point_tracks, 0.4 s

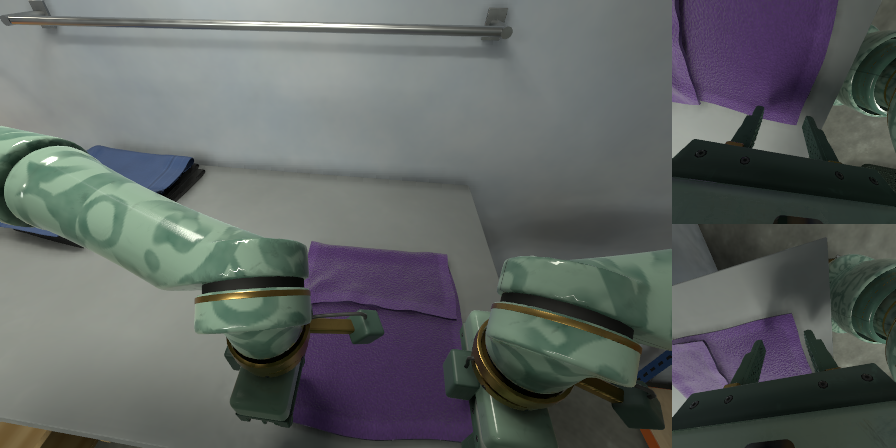R 149 208 351, 2 71 70, -15 70 -70, 55. L -55 192 373, 1 71 71, -13 70 -70, 55. Base. Head 8 40. Camera 1252, 0 -77 -64
0: (508.8, 368.3, 0.267)
1: (464.1, 375.2, 0.378)
2: (474.3, 450.6, 0.325)
10: (272.9, 340.7, 0.288)
11: (280.5, 421.7, 0.347)
12: (295.6, 354.0, 0.399)
base: (0.000, 0.000, 0.000)
head: (0.141, 0.698)

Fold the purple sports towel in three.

0: (501.2, 382.5, 0.279)
1: (459.8, 385.0, 0.390)
2: (469.2, 459.3, 0.337)
10: (274.4, 357.0, 0.299)
11: (281.5, 433.0, 0.358)
12: (296.2, 365.7, 0.410)
